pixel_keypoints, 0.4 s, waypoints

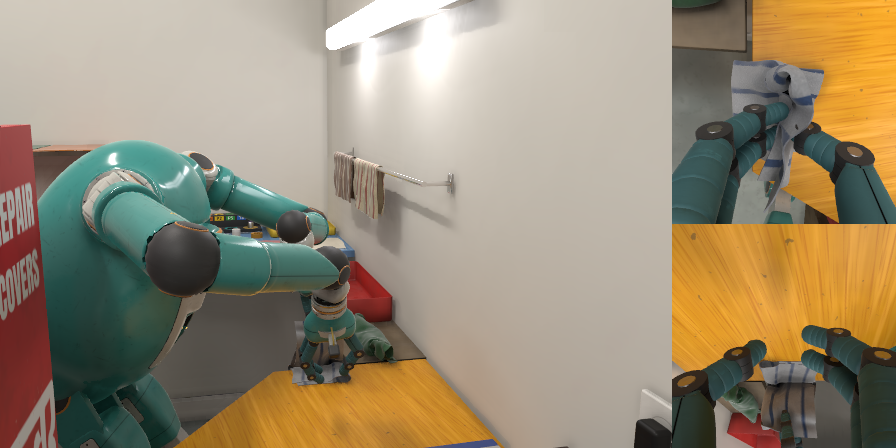R -9 268 1180, 2 84 55, -99 10 -12, 28, tips 0 -23 145, 12 22 146, -12 22 147. L -33 232 1394, 24 96 11, 19 6 -98, 0, tips 0 6 146, 12 -4 146, -12 -5 148. Base. Camera 1276, 0 -98 -18

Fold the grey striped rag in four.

R493643500505715500482719500t500500500i500500500m500500500 L471590485485671493483665497t500478488i500515492m500519490 B500500500
